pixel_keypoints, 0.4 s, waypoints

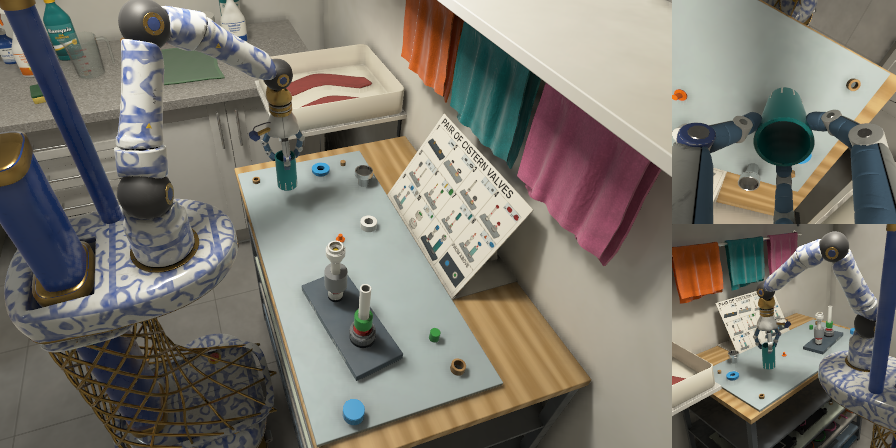R -142 -184 1342, 0 72 70, -21 -68 70, 51, tips 0 -33 146, 29 17 146, -29 17 146. Base. Camera 1815, 0 -72 -70

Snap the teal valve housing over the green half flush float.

R464346385468417394465397390t500520492i474485488m527484487 B500500500
